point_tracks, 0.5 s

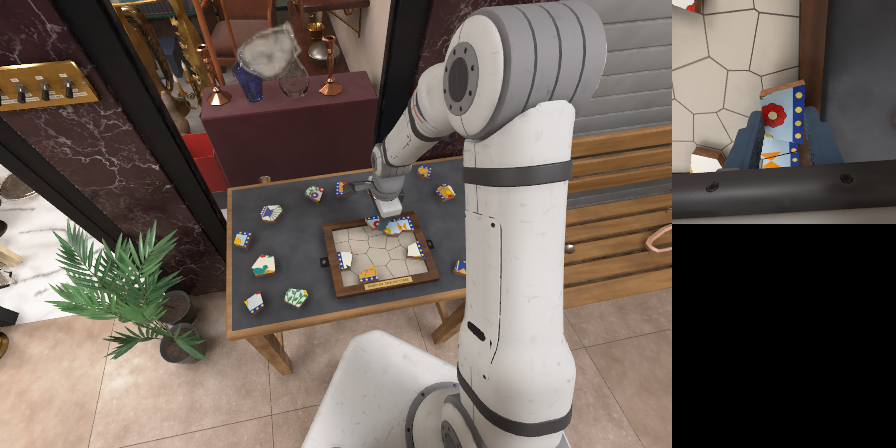R 115 -12 821, 0 54 84, -25 -81 52, 35. Base. Head 26 57. Camera 739, 0 -55 -83
0: (384.2, 190.1, 0.720)
1: (381.7, 227.1, 0.806)
2: (375.0, 210.4, 0.835)
base: (0.000, 0.000, 0.000)
head: (0.460, 0.988)

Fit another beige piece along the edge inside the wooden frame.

0: (382.7, 191.7, 0.720)
1: (379.9, 227.8, 0.808)
2: (373.8, 212.7, 0.834)
head: (0.457, 0.988)
